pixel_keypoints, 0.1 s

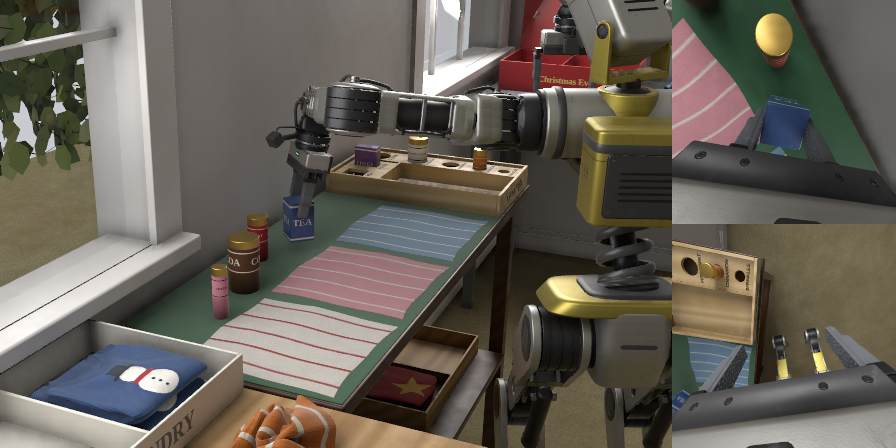R 501 -301 2034, -1 94 34, 100 1 -2, 110. L -74 -33 1826, -20 94 27, -34 -32 88, 50. Base. Camera 678, 1 -94 -34

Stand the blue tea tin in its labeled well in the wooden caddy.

R730212500 L475358498459438497468453499 B500500500
